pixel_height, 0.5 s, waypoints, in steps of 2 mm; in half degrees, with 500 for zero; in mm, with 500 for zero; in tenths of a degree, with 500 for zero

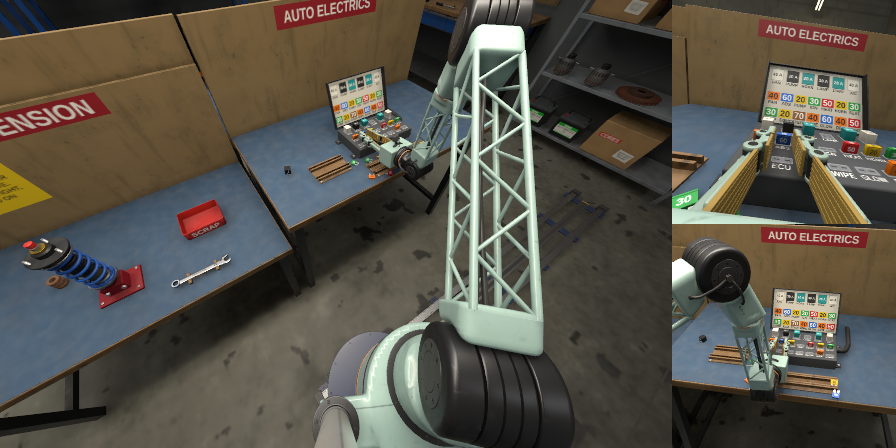R 152 656 989, -54 12 83, 84 0 55, 33. Base. Camera 1585, 0 82 57, 100 0 0

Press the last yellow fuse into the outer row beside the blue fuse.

R382130477477484504505
